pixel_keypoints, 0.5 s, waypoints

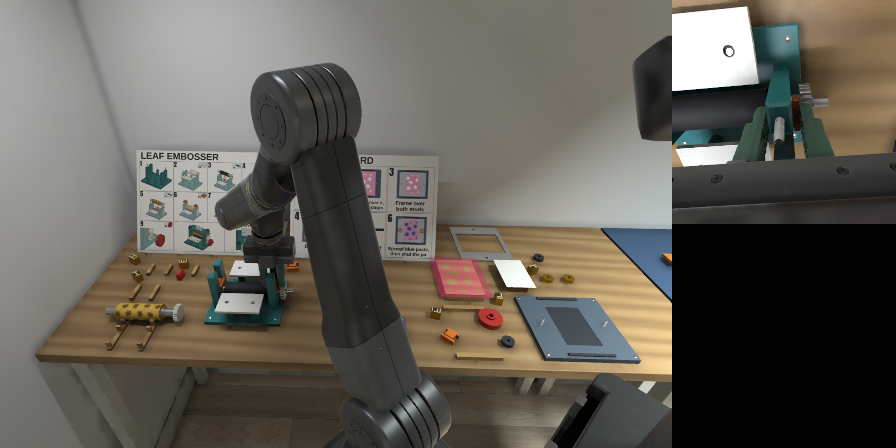R -151 138 901, -1 83 56, 100 2 -2, 28. Base. Camera 693, 0 -83 -56

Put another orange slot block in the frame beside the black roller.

R432525501424583501450585500 B500500500
